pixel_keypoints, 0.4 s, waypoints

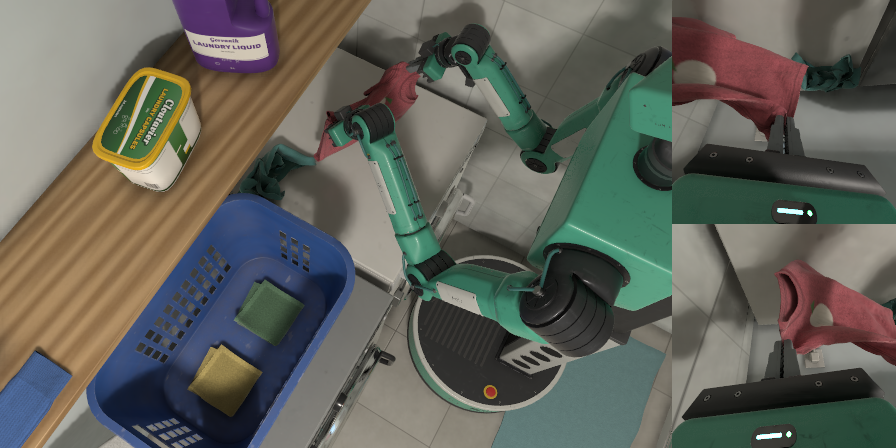R 199 -411 1390, -52 -2 86, -42 88 -23, 2. L -4 -240 1324, -40 -13 91, -77 58 -26, 3. Base. Camera 1403, -2 -36 -93

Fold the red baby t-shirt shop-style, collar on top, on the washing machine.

R598229487567243487565249488 L520350480495353481499347479 B500500500
